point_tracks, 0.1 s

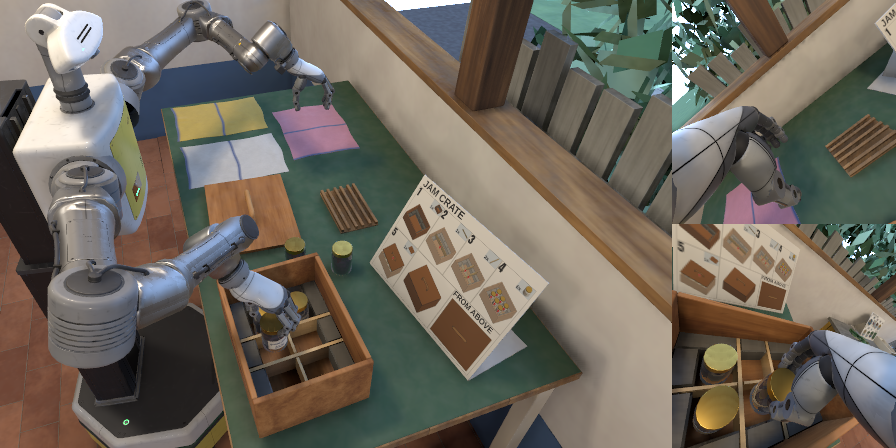R -138 207 1079, -2 73 69, 96 20 -18, 50, tips 13 19 134, 25 83 135, 7 87 136, -11 79 132. L -71 -353 1480, -2 73 68, -96 17 -22, 69, tips 12 -8 134, 25 -94 136, 6 -94 135, -11 -94 131. Base. Camera 1046, 2 -73 -68
0: (267.7, 282.8, 0.997)
1: (256.5, 314.6, 1.085)
2: (286.8, 322.1, 1.073)
3: (0.013, 0.019, 0.134)
4: (0.025, 0.083, 0.135)
5: (0.007, 0.087, 0.136)
6: (-0.011, 0.079, 0.132)
10: (310.9, 66.6, 1.398)
11: (296.6, 106.4, 1.471)
12: (325.7, 102.8, 1.490)
13: (0.012, -0.008, 0.134)
14: (0.025, -0.094, 0.136)
15: (0.006, -0.094, 0.135)
16: (-0.011, -0.094, 0.131)
base: (0.000, 0.000, 0.000)

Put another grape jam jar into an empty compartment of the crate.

0: (268.0, 285.7, 1.003)
1: (260.0, 318.4, 1.089)
2: (283.7, 324.0, 1.079)
3: (0.013, 0.047, 0.127)
4: (0.023, 0.067, 0.132)
5: (0.007, 0.076, 0.133)
6: (-0.012, 0.077, 0.131)
10: (310.8, 66.6, 1.398)
11: (296.6, 106.4, 1.470)
12: (325.6, 102.8, 1.490)
13: (0.012, -0.007, 0.134)
14: (0.024, -0.094, 0.136)
16: (-0.011, -0.095, 0.131)
